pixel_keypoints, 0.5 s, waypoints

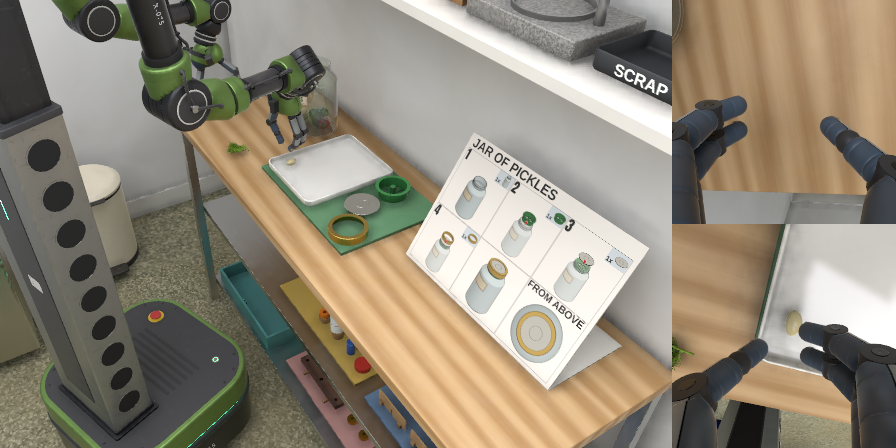R -124 -210 1617, 1 77 64, 80 38 -47, 25, tips 0 -22 145, 12 20 146, -12 20 146. L -317 -372 1807, 34 82 47, -92 39 0, 60, tips 0 39 145, 12 -38 147, -12 -38 147. Base. Camera 934, -1 -78 -63

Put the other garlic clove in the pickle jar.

R453344516448399517462410513t500500500i500500500m500501500 L370244500374313500402295500t500500500i500500500m500500500 B500500500
